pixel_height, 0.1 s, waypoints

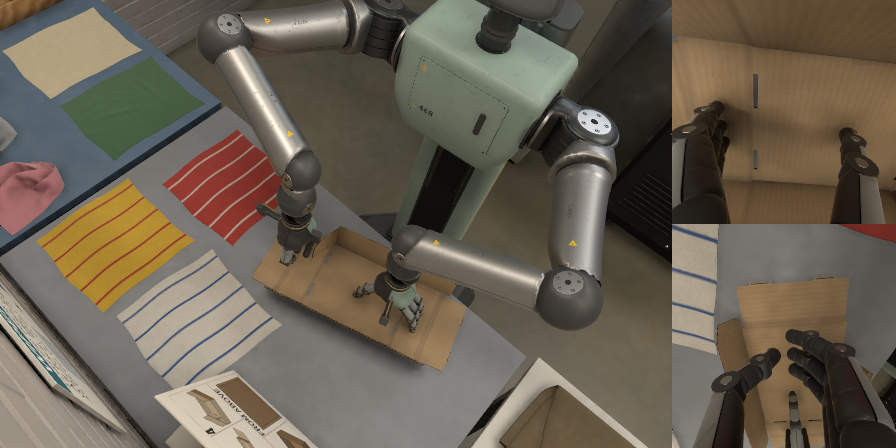R -1 1113 571, 1 100 0, 43 0 90, 6, tips 0 -13 145, 23 11 147, 0 11 146, -23 11 147. L 219 1185 476, 0 100 -1, -91 0 42, 126, tips 0 76 145, 23 -74 146, 0 -74 147, -23 -74 146. Base. Camera 1202, 7 86 50, 100 -8 0

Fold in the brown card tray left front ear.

R282267087499500500499t500500500i500500500m500500500r500500500 L385307005500500500491t500494502i500502500m500503502r500509503 B500500500
